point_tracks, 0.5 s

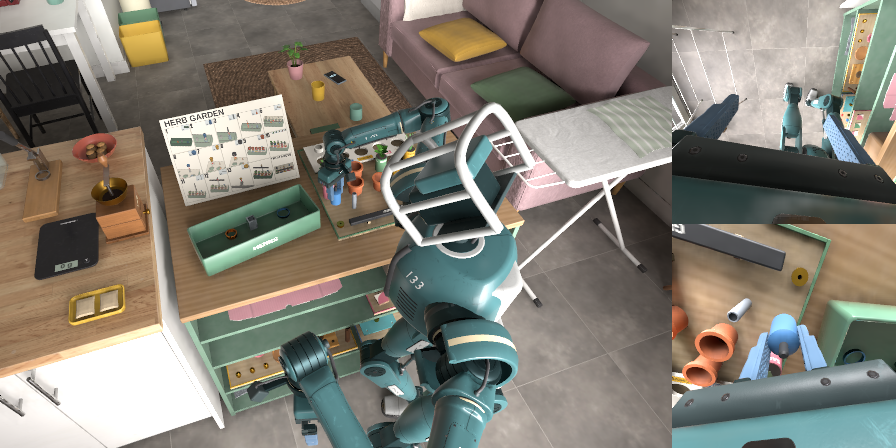R -2 -102 1532, 1 66 75, -66 57 -49, 35. L -47 343 873, 2 67 75, -7 -74 67, 110. Base. Camera 1174, -2 -67 -75
0: (333.7, 164.3, 1.443)
1: (339.8, 187.6, 1.546)
2: (328.7, 196.4, 1.519)
10: (306.1, 378.9, 0.784)
11: (309.1, 372.3, 0.917)
12: (311.2, 442.1, 0.830)
base: (0.000, 0.000, 0.000)

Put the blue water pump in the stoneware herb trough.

0: (298.9, 150.8, 1.398)
1: (304.0, 178.6, 1.492)
2: (299.4, 181.7, 1.483)
10: (305.9, 379.0, 0.784)
11: (308.9, 372.3, 0.917)
12: (311.0, 442.1, 0.830)
